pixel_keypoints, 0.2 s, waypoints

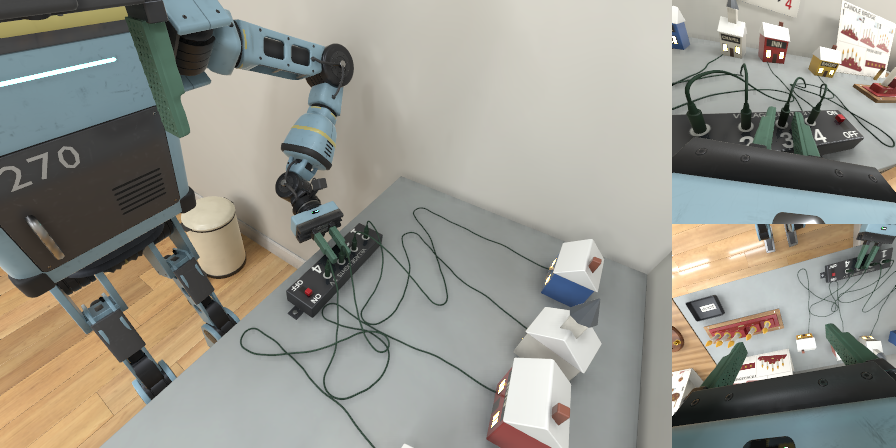R -156 -47 205, -2 74 67, 61 -53 59, 110. L 7 64 705, 52 72 -46, -84 35 -41, 24. Base. Camera 1390, 2 -74 -67

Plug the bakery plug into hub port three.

R118077505129465502344340502 L471471510490535511506523511 B499500500
